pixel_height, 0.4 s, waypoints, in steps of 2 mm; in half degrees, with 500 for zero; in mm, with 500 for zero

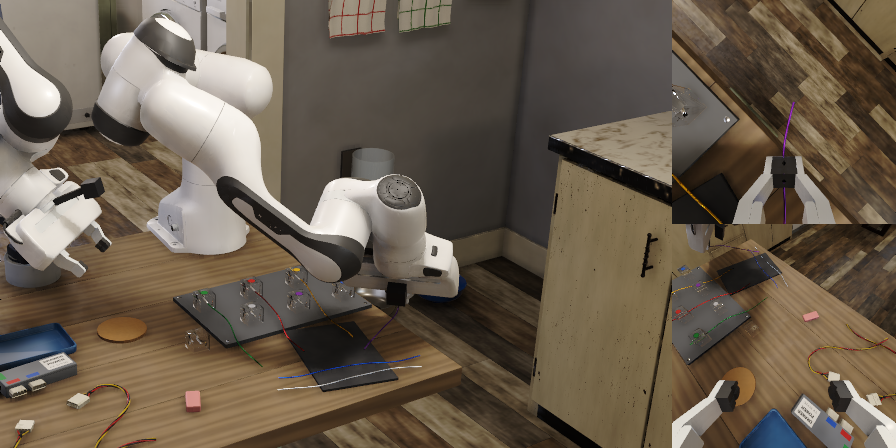R -352 751 1580, 75 64 -15, -19 -1 -98, 80. L 149 892 1755, 9 88 46, 98 -1 -18, 0. Camera 1823, 2 40 92, 100 -4 0

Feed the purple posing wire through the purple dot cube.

R089254536500500500500 L378299465498465501502
